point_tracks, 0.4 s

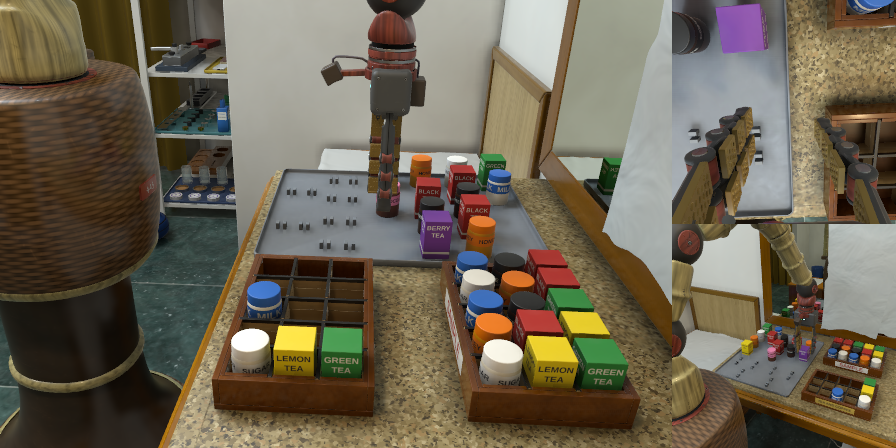R 70 -52 860, -2 90 44, -5 43 -90, 55. Base. Camera 459, 2 -90 -44
0: (387.6, 107.2, 0.807)
1: (381.9, 178.4, 0.893)
2: (383.1, 197.8, 0.826)
base: (0.000, 0.000, 0.000)

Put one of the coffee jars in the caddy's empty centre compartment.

0: (427.0, 95.5, 0.878)
1: (418.6, 162.2, 0.965)
2: (422.4, 179.2, 0.898)
